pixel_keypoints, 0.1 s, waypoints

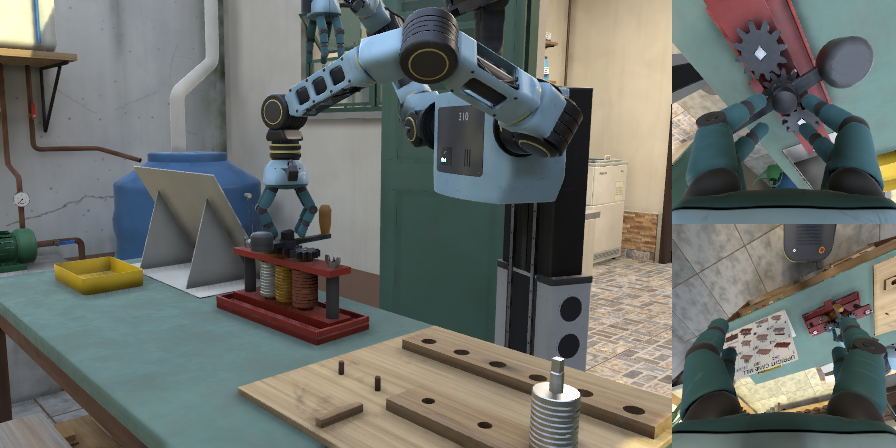R -27 -387 1424, 0 99 15, 31 14 -94, 112, tips 19 -66 131, 19 66 131, -19 66 131, -19 -66 131. L -95 9 1194, 0 99 15, -97 4 -23, 36, tips 18 26 131, 19 -26 131, -19 -26 131, -19 26 131. Base. Camera 363, 0 -99 -15

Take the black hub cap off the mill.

R487166500480252500496242500 L449416501435509501464508500t500500500i500500500m500500500r500500500 B501499500
